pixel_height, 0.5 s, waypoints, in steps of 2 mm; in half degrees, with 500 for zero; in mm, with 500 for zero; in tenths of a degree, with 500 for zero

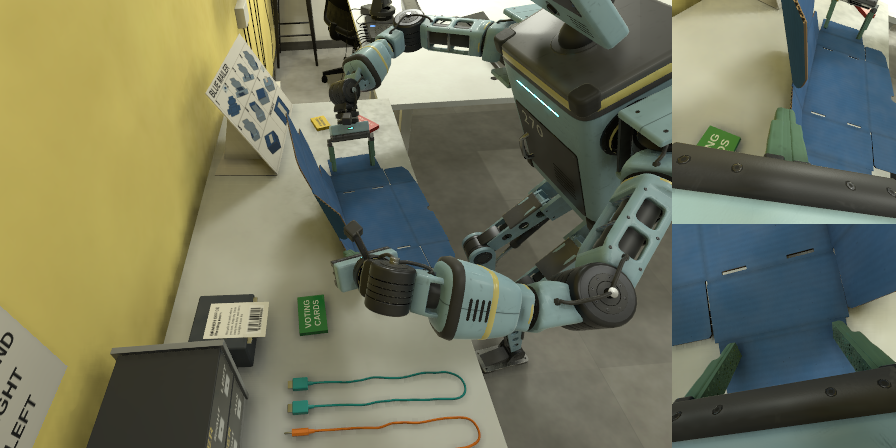R 32 709 968, 11 85 -51, -98 0 -21, 106. L 10 604 517, -27 56 78, 95 2 32, 0. Base. Camera 1527, -2 70 71, 100 3 0

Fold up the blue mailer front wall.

R353170396503503501499 L405241461459506488556 B500500500
